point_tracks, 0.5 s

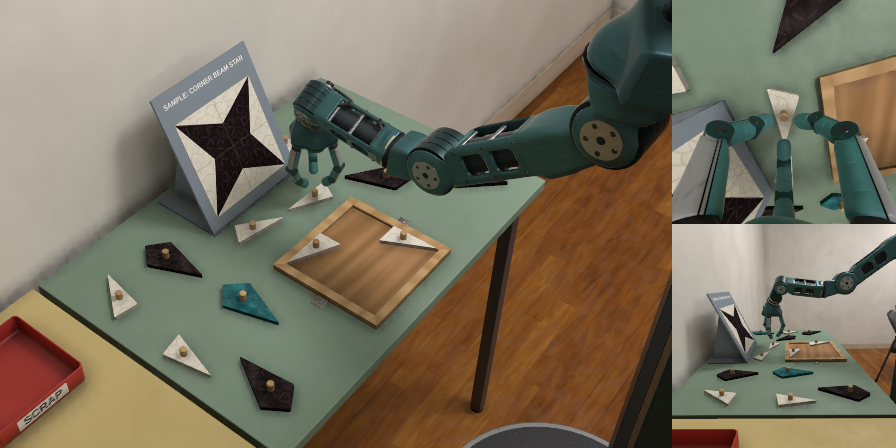R -42 -96 1866, 0 72 69, 11 69 -72, 31, tips 0 -24 153, 20 12 153, -21 12 153. Base. Camera 1290, 0 -72 -69
0: (312.5, 127.1, 1.783)
1: (312.5, 166.6, 1.885)
2: (314.8, 183.3, 1.848)
3: (0.000, -0.024, 0.153)
4: (0.020, 0.012, 0.153)
5: (-0.021, 0.012, 0.153)
base: (0.000, 0.000, 0.000)

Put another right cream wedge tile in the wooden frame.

0: (312.6, 133.7, 1.793)
1: (312.5, 172.6, 1.895)
2: (314.9, 189.4, 1.858)
3: (0.000, -0.025, 0.153)
4: (0.021, 0.012, 0.153)
